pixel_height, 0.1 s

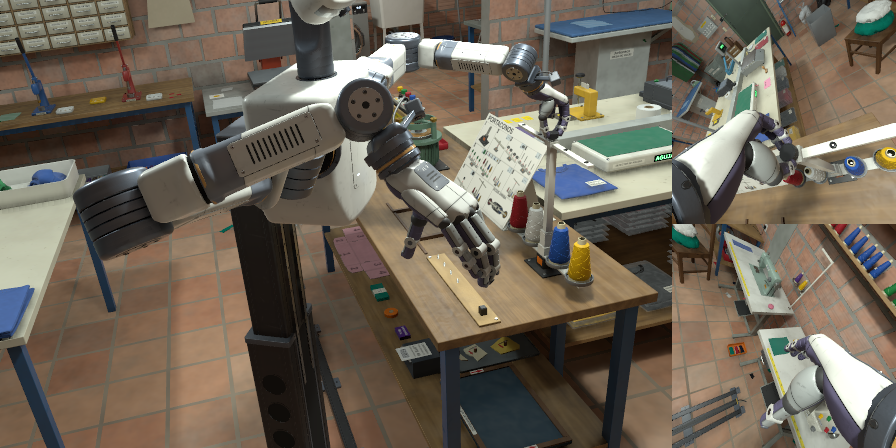R 106 415 716, 0 100 0, 83 0 -56, 96, tips 15 -12 123, 21 106 124, 4 106 125, -13 107 122, -28 104 102. L 515 564 1592, -1 100 -1, -90 -1 -44, 21, tips 16 -29 124, 24 -65 125, 7 -64 125, -10 -40 62, -21 -40 56. Base. Camera 976, -4 44 90, 100 10 0

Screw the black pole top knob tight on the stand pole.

R447258561500500500500t500500500 L551131411500552499485t500486496i499508498m499507497r500500497l500500499 B500500500
